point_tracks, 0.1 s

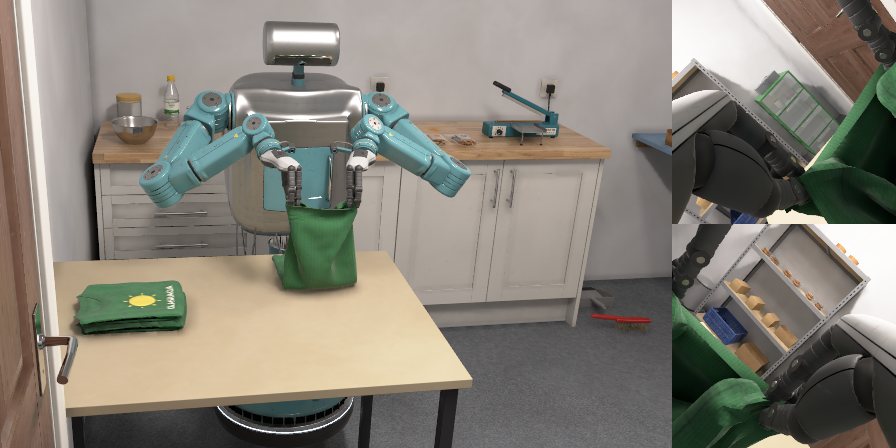R -100 -52 1867, 16 99 -1, 48 -8 -88, 0, tips 14 37 125, 22 49 125, 3 45 125. L 40 -55 1896, -9 99 -6, 8 7 99, 0, tips 15 -37 125, 21 -50 126, 3 -46 125. Base. Camera 856, 5 -94 -35
0: (285.2, 151.9, 1.868)
1: (291.4, 201.6, 1.875)
2: (295.0, 200.7, 1.858)
3: (0.014, 0.037, 0.125)
4: (0.022, 0.049, 0.125)
5: (0.003, 0.045, 0.125)
10: (355.7, 151.8, 1.903)
11: (351.6, 200.8, 1.906)
12: (351.1, 200.0, 1.886)
13: (0.015, -0.037, 0.125)
14: (0.021, -0.050, 0.126)
15: (0.003, -0.046, 0.125)
base: (0.000, 0.000, 0.000)

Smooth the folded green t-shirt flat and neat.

0: (285.3, 151.7, 1.868)
1: (291.5, 201.4, 1.876)
2: (295.1, 200.5, 1.859)
3: (0.018, 0.065, 0.112)
4: (0.019, 0.031, 0.116)
5: (0.005, 0.039, 0.120)
10: (355.6, 151.5, 1.904)
11: (351.5, 200.5, 1.907)
12: (351.0, 199.7, 1.887)
13: (0.018, -0.066, 0.112)
14: (0.019, -0.030, 0.117)
15: (0.005, -0.038, 0.121)
